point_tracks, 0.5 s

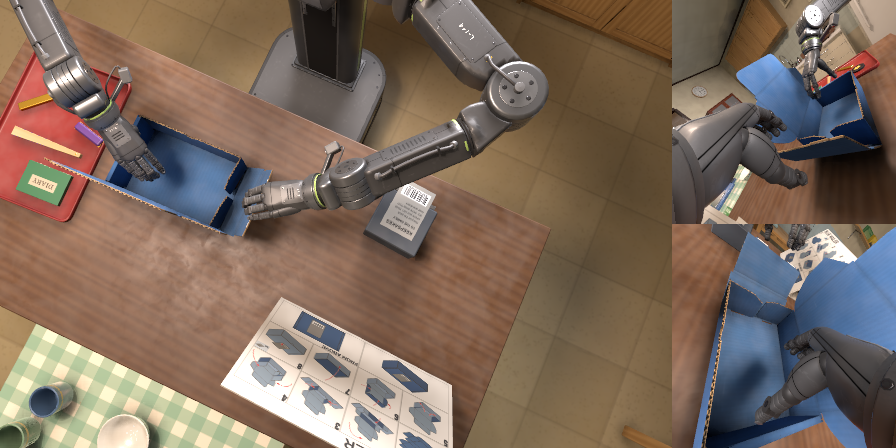R -394 -149 969, 1 14 99, 54 83 -12, 81, tips 13 -10 103, 18 89 104, 3 89 105, -11 90 102, -23 86 87. L -134 -48 899, -43 16 89, 90 -5 44, 62, tips 13 -2 105, 18 -77 105, 3 -77 105, -11 -78 102, -23 -79 90. Base. Camera 1047, 1 -13 -99
0: (120.5, 132.8, 0.851)
1: (135.3, 132.5, 0.975)
2: (159.1, 171.4, 0.963)
3: (0.013, -0.010, 0.103)
4: (0.018, 0.089, 0.104)
5: (0.003, 0.089, 0.105)
6: (-0.011, 0.090, 0.102)
7: (-0.023, 0.086, 0.087)
10: (287.3, 184.1, 0.793)
11: (286.2, 197.9, 0.917)
12: (245.8, 199.1, 0.881)
13: (0.013, -0.002, 0.105)
14: (0.018, -0.077, 0.105)
15: (0.003, -0.077, 0.105)
16: (-0.011, -0.078, 0.102)
17: (-0.023, -0.079, 0.090)
base: (0.000, 0.000, 0.000)

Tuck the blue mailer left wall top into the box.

0: (147.7, 149.4, 0.931)
1: (161.2, 144.4, 1.056)
2: (175.9, 184.5, 1.044)
4: (0.018, 0.089, 0.105)
5: (0.003, 0.090, 0.105)
7: (-0.024, 0.087, 0.086)
10: (316.2, 198.6, 0.859)
11: (300.7, 210.1, 0.979)
12: (265.8, 208.1, 0.929)
